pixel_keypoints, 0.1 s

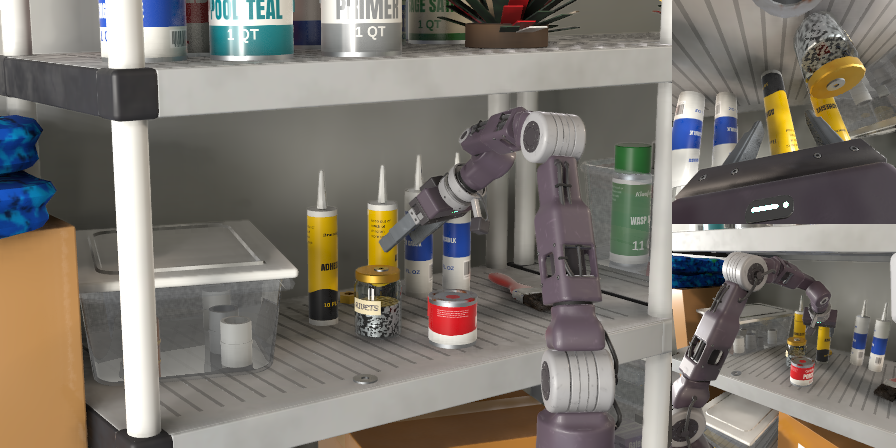R 117 27 1973, -55 53 64, -69 14 -71, 71. Camera 563, -1 -98 -20

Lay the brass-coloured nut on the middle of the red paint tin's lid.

R612463511582512509553525507
